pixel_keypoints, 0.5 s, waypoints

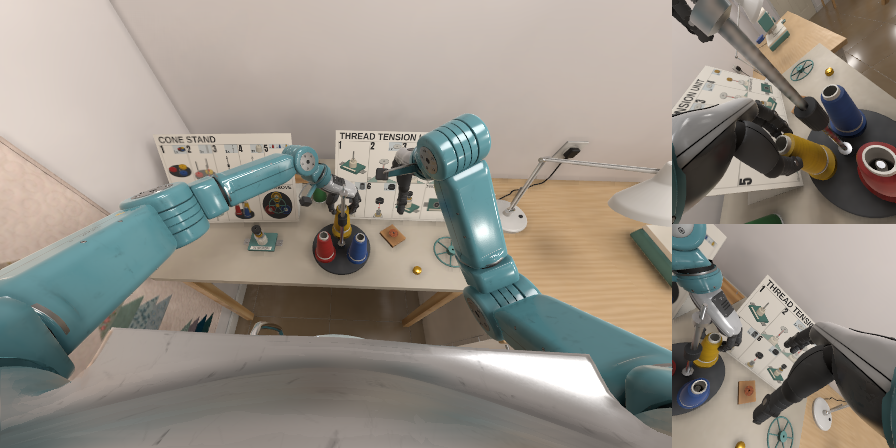R 145 -82 522, 0 55 83, 5 -83 55, 96, tips 15 -12 123, 21 106 124, 4 106 125. L 21 -44 687, 0 55 83, -98 15 -10, 34, tips 16 -21 124, 24 -70 126, 6 -70 125. Base. Head 3 56. Camera 1533, 0 -55 -83

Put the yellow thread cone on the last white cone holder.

R575382500i502500500m501500500 L507445531499485528511482525t501486497i499506499m500506499 B500500500
